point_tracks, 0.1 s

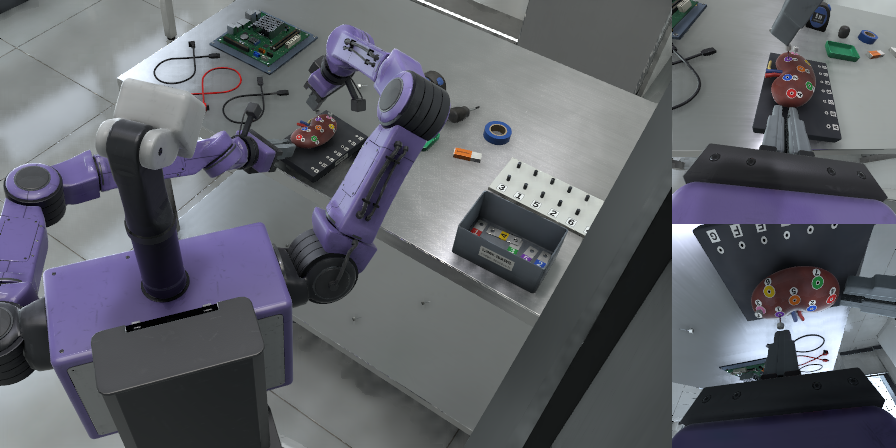R -47 -266 1564, -36 35 86, -66 55 -51, 0. L -108 -164 1549, 58 -14 80, 72 54 -43, 8. Camera 1913, 4 -65 -76
0: (333.1, 71.8, 1.461)
1: (316.4, 99.2, 1.569)
2: (310.2, 103.4, 1.559)
10: (247.5, 150.5, 1.453)
11: (289.7, 150.6, 1.543)
12: (280.5, 144.0, 1.555)

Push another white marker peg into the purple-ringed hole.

0: (333.3, 73.1, 1.465)
1: (316.6, 100.3, 1.573)
2: (310.4, 104.6, 1.563)
10: (247.9, 151.2, 1.455)
11: (289.9, 151.6, 1.545)
12: (280.6, 144.9, 1.558)
